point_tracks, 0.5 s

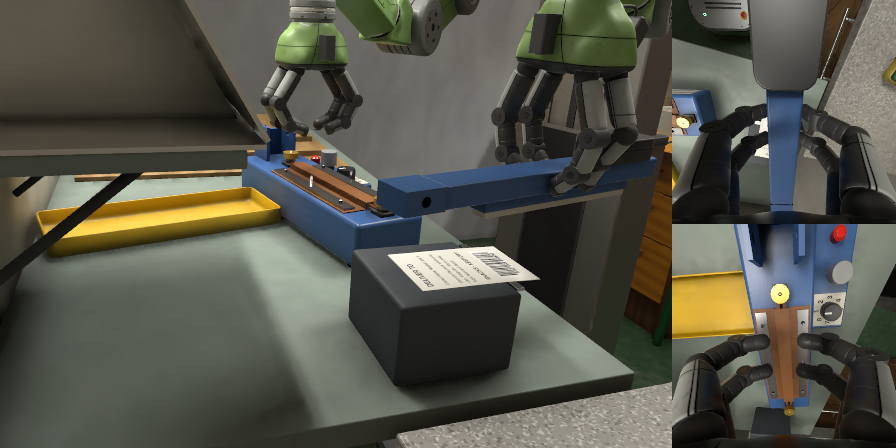R -35 -125 823, -3 94 33, 88 -13 46, 26, tips 18 -21 130, 18 21 131, -18 21 130, -18 -21 130. L 196 -47 535, -5 94 35, 52 32 -79, 29, tips 19 22 146, 18 -23 145, -18 -23 146, -18 22 146. Base. Camera 292, 5 -94 -35
0: (311.3, 43.7, 0.784)
1: (294.8, 134.4, 0.813)
2: (324.4, 132.3, 0.834)
3: (0.018, -0.021, 0.130)
4: (0.018, 0.021, 0.131)
5: (-0.018, 0.021, 0.130)
6: (-0.018, -0.021, 0.130)
10: (576.5, 32.3, 0.493)
11: (573.5, 178.1, 0.515)
12: (530.1, 164.5, 0.554)
13: (0.019, 0.022, 0.146)
14: (0.018, -0.023, 0.145)
15: (-0.018, -0.023, 0.146)
16: (-0.018, 0.022, 0.146)
base: (0.000, 0.000, 0.000)

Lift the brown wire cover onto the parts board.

0: (334.9, 67.8, 0.741)
1: (315.4, 162.2, 0.771)
2: (345.2, 159.2, 0.794)
3: (0.018, -0.022, 0.130)
4: (0.018, 0.022, 0.131)
5: (-0.018, 0.020, 0.130)
6: (-0.018, -0.020, 0.130)
10: (576.8, 30.9, 0.493)
11: (566.8, 174.6, 0.521)
12: (536.3, 165.1, 0.548)
13: (0.019, -0.011, 0.129)
14: (0.017, 0.023, 0.118)
15: (-0.019, 0.023, 0.117)
16: (-0.019, -0.024, 0.118)
